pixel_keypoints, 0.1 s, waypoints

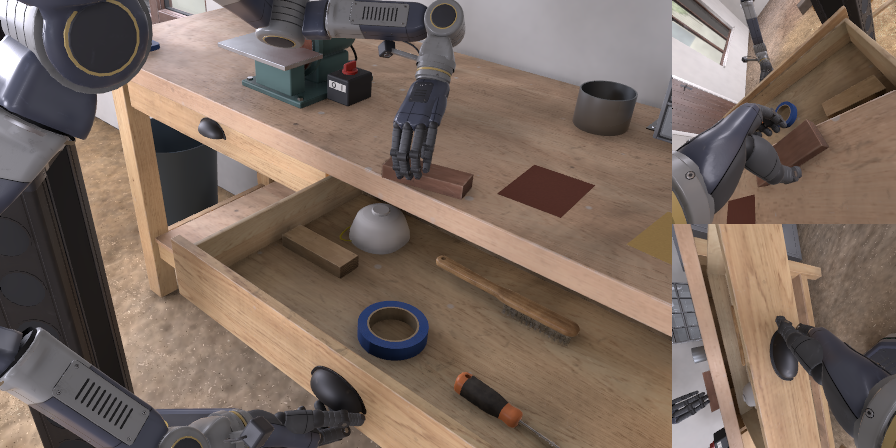R -20 211 874, 38 -60 71, 64 72 26, 0, tips 64 96 80, 23 80 105, 4 84 111, -13 79 106, -32 68 91. L 135 -108 1115, 11 87 48, 52 -46 71, 68, tips 15 -5 124, 21 -89 126, 4 -88 125, -12 -89 122, -27 -89 109. Camera 716, 1 -84 -55

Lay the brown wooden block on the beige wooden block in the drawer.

R445843496478724497489739497t501500499i500497499m500501501r500500500l500500501 L572315505585400503565428508t500496500i500502500m500504500r500504500l500503500
